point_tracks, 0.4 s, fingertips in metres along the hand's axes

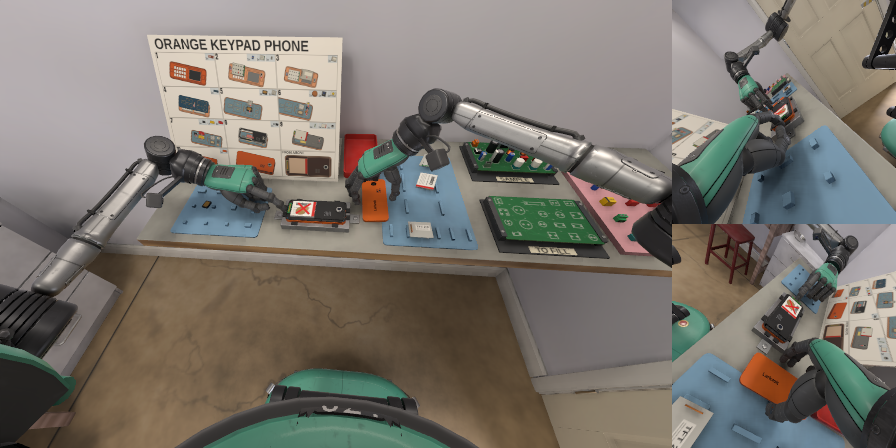R 89 -63 558, 10 59 80, -99 3 11, 66, tips 15 6 125, 24 87 126, 6 88 125, -10 40 66, -21 39 60. L -170 -33 570, 43 56 71, -90 19 39, 0, tips 33 -78 94, 29 -108 119, 6 -40 64, -10 -38 59, -22 -37 55. Base. Head 5 46. Camera 431, -1 -60 -80
0: (375.2, 152.9, 0.462)
1: (392.6, 195.0, 0.553)
2: (354.9, 196.4, 0.563)
3 thumb: (0.015, 0.006, 0.125)
4 index: (0.024, 0.087, 0.126)
5 middle: (0.006, 0.088, 0.125)
6 ring: (-0.010, 0.040, 0.066)
7 little: (-0.021, 0.039, 0.060)
10: (224.8, 173.1, 0.484)
11: (259.7, 209.7, 0.574)
12: (266.4, 207.9, 0.566)
13 thumb: (0.033, -0.078, 0.094)
14 index: (0.029, -0.108, 0.119)
15 middle: (0.006, -0.040, 0.064)
16 ring: (-0.010, -0.038, 0.059)
17 little: (-0.022, -0.037, 0.055)
base: (0.000, 0.000, 0.000)
head: (0.084, 0.804)

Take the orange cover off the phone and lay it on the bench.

0: (377.3, 144.7, 0.448)
1: (394.8, 189.4, 0.539)
2: (356.2, 190.9, 0.549)
5 middle: (0.007, 0.087, 0.125)
10: (230.0, 174.1, 0.485)
11: (263.5, 210.6, 0.575)
12: (270.3, 208.9, 0.567)
13 thumb: (0.033, -0.079, 0.095)
14 index: (0.029, -0.124, 0.114)
15 middle: (0.005, -0.040, 0.064)
17 little: (-0.021, -0.037, 0.055)
